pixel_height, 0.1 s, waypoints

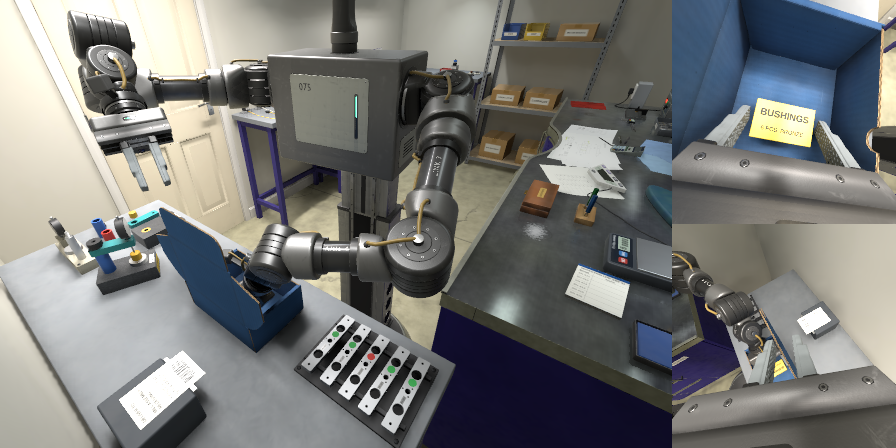R -318 228 485, 39 71 -59, -83 0 -56, 24. L -237 573 528, -45 82 35, 61 0 80, 91. Base. Camera 597, -2 56 83, 100 3 0

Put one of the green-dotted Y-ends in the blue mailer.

R153180369499499500499 L245295038500499500500
